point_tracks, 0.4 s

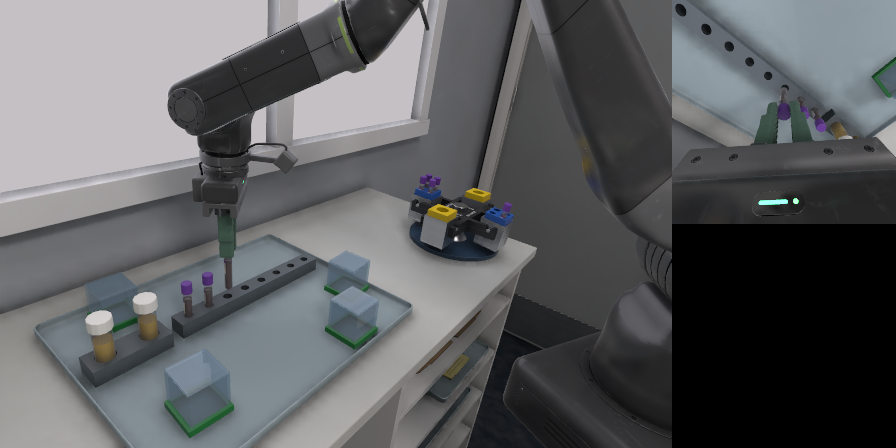R -167 34 665, -8 90 42, 6 43 -90, 14. Base. Camera 1264, 8 -90 -42
0: (225.0, 170.8, 0.615)
1: (228.9, 239.9, 0.681)
2: (225.2, 250.3, 0.650)
base: (0.000, 0.000, 0.000)

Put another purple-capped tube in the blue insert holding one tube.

0: (272.7, 146.1, 0.635)
1: (272.0, 216.1, 0.699)
2: (270.7, 223.9, 0.672)
